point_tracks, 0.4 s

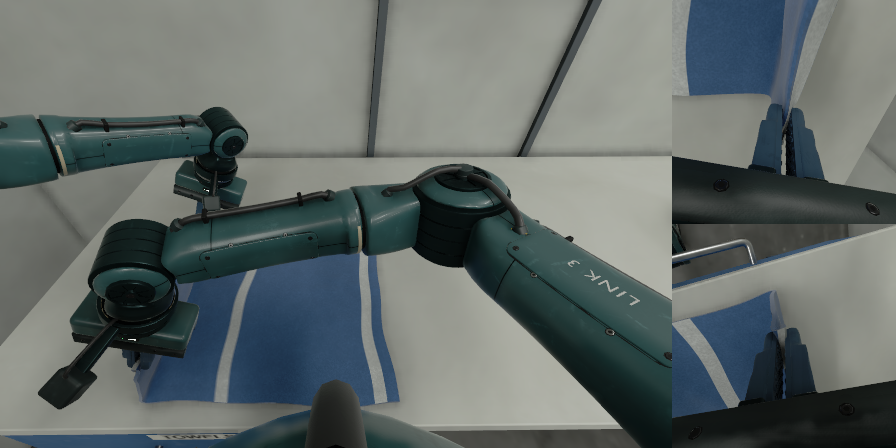R -259 178 391, -39 69 61, -92 -29 -27, 5. L -264 -3 588, -41 67 62, -91 -30 -28, 6. Base. Head 0 42. Camera 1334, 0 -74 -67
0: (139.5, 310.5, 0.319)
1: (150.6, 358.0, 0.395)
2: (130.2, 355.0, 0.388)
10: (212.9, 175.6, 0.514)
11: (196.9, 219.6, 0.585)
12: (210.2, 223.5, 0.592)
base: (0.000, 0.000, 0.000)
head: (0.000, 0.731)

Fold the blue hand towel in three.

0: (194.6, 317.7, 0.335)
1: (180.7, 360.3, 0.405)
2: (165.4, 357.1, 0.398)
10: (245.3, 184.2, 0.528)
11: (217.9, 222.3, 0.593)
12: (230.8, 227.5, 0.603)
head: (0.000, 0.729)
